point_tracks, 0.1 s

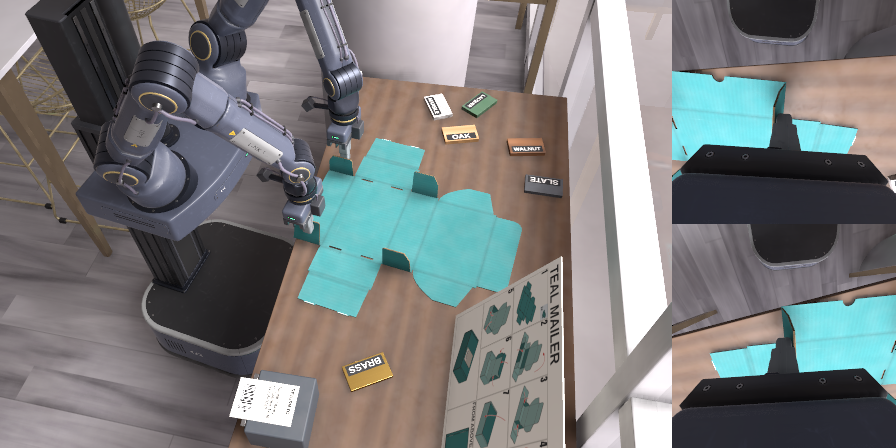R -64 7 1324, 7 58 81, 36 -77 52, 0. L 23 -170 1456, 3 65 76, 37 -71 60, 0. Base. Camera 1112, -5 -61 -79
0: (300.8, 193.2, 1.226)
1: (305.2, 229.5, 1.318)
2: (308.7, 222.6, 1.329)
10: (343.0, 117.0, 1.365)
11: (345.6, 152.4, 1.462)
12: (342.7, 157.6, 1.450)
base: (0.000, 0.000, 0.000)

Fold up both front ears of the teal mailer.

0: (304.6, 191.5, 1.247)
1: (310.4, 224.2, 1.344)
2: (313.6, 217.2, 1.353)
10: (340.9, 126.1, 1.366)
11: (342.1, 163.5, 1.458)
12: (339.2, 168.3, 1.445)
